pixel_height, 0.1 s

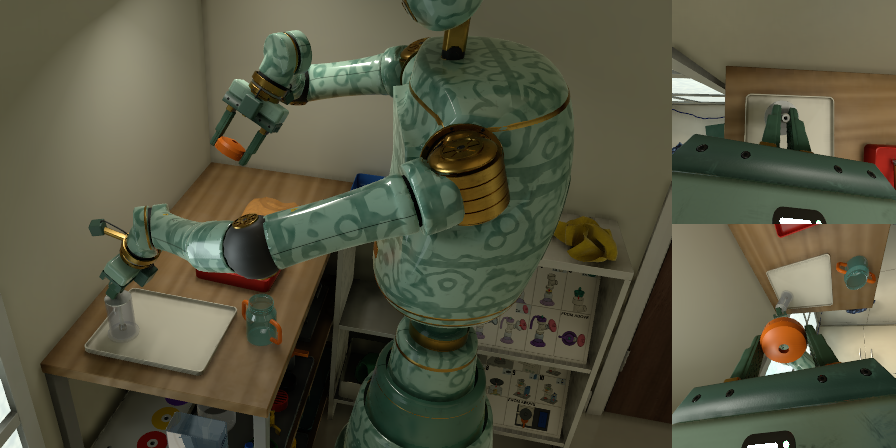R -173 537 1101, -50 84 -21, 84 41 -34, 56. L -389 793 984, -49 85 21, 39 0 92, 10. Base. Camera 909, 3 53 85, 100 -5 0

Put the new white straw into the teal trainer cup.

R230148372500500500484 L115288117500500500498 B500500500
